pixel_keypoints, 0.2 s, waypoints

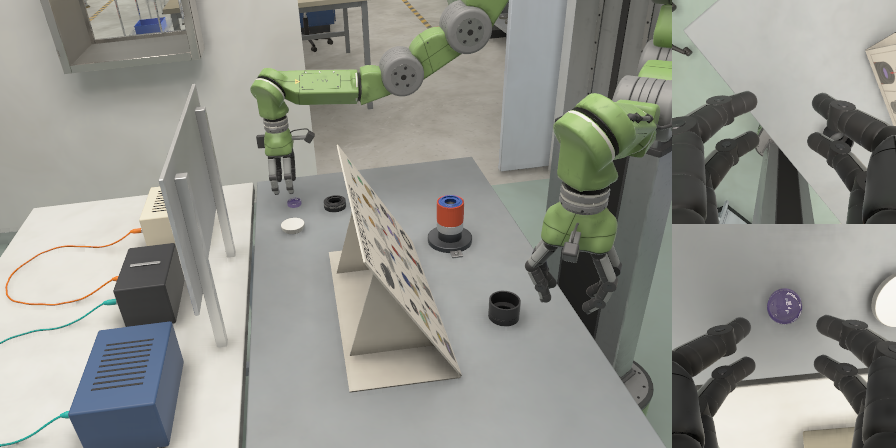R -132 -106 1541, 9 85 53, -1 53 -85, 50, tips 18 -33 146, 18 33 147, -18 34 146, -18 -33 146. L 341 99 876, 9 84 53, -88 -19 44, 42, tips 18 29 147, 18 -29 147, -18 -29 146, -18 29 147. Base. Camera 1625, -8 -85 -53

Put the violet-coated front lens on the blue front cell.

R444396514451448515449469511t500499500i500500499m500499500r500500500 L740497499710593499751606501t500500500i500500500m500500500r500500500 B500500500
